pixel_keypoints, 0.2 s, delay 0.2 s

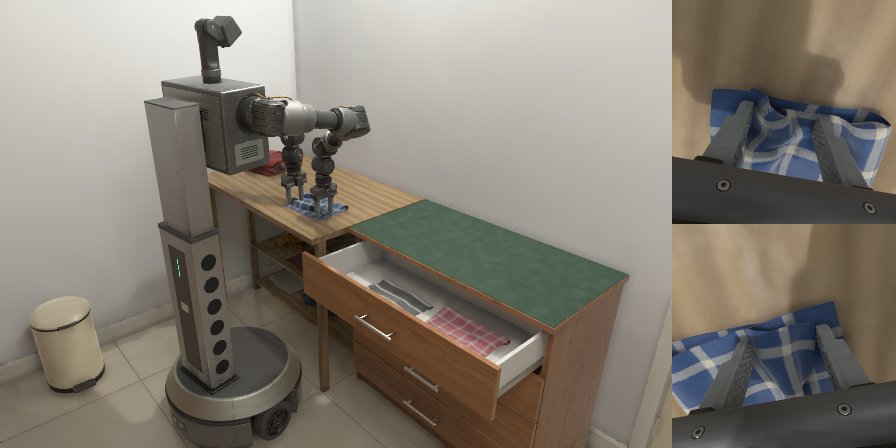R -49 -49 2222, 2 91 41, -76 28 -59, 57. L -182 -110 2365, 3 91 42, 75 -30 59, 54. Base. Camera 1670, -2 -91 -41

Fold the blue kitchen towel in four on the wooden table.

R487441500494478500480485500 L456425499465460500450467497
